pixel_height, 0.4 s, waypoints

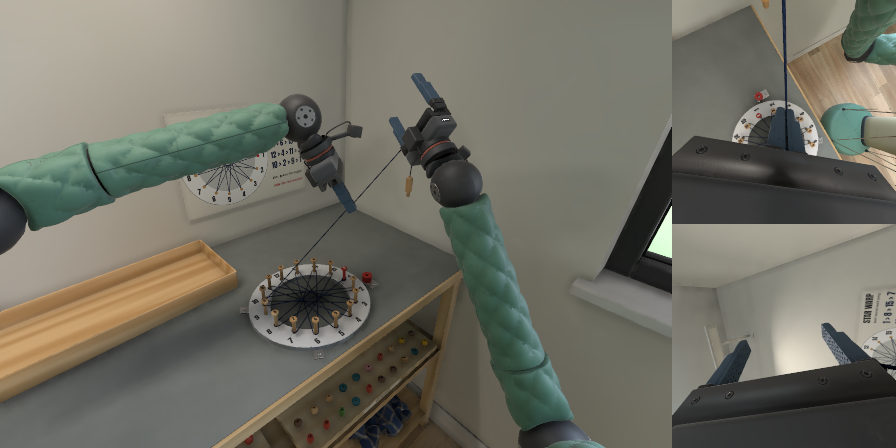R 143 91 698, -35 -57 74, -25 82 52, 100. L 31 294 634, 49 87 -2, -4 0 -100, 1. Base. Head -6 28. Camera 549, 0 47 88, 100 0 0

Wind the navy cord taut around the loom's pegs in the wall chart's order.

R406100461500500500499 L349205255500500500499 B500500500 E500500
